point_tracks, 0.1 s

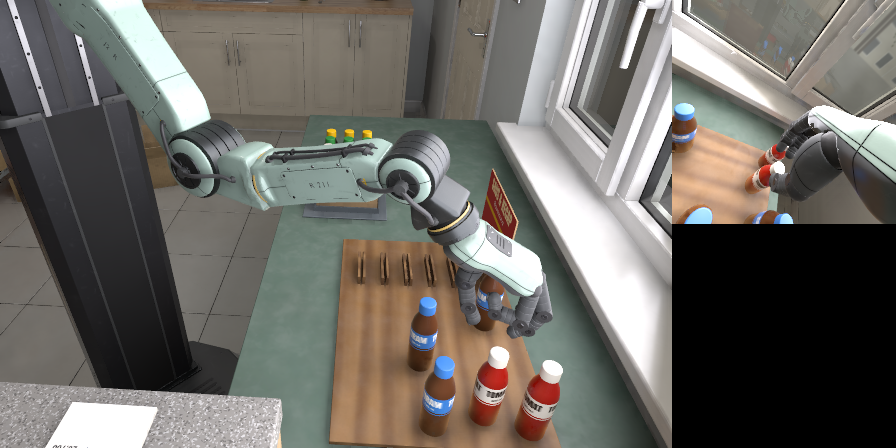R 222 132 680, 3 84 54, 96 13 -26, 35, tips 19 29 148, 31 84 150, 8 84 150, -13 49 79. Base. Camera 1467, 1 -83 -55
0: (507.0, 247.6, 0.615)
1: (472.7, 313.1, 0.687)
2: (513.7, 320.3, 0.673)
3: (0.019, 0.029, 0.148)
4: (0.031, 0.084, 0.150)
5: (0.008, 0.084, 0.150)
6: (-0.013, 0.049, 0.079)
base: (0.000, 0.000, 0.000)

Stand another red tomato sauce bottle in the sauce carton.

0: (515.7, 264.4, 0.604)
1: (480.9, 329.7, 0.676)
2: (522.8, 337.4, 0.661)
